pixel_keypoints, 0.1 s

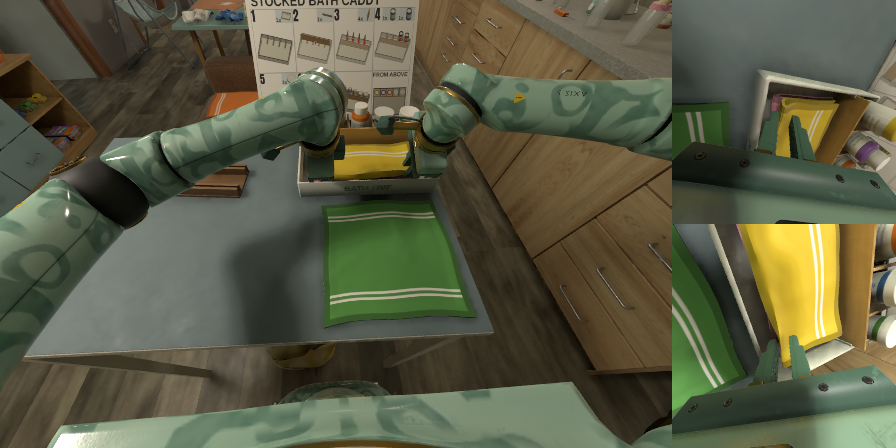R 163 -125 528, -3 20 98, -5 -98 20, 16. L -31 -118 521, -2 19 98, -6 -98 19, 16. Base. Head -4 55. Camera 410, 0 -57 -82

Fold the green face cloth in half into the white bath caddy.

R595368487 L482372487 B500500500 E501500
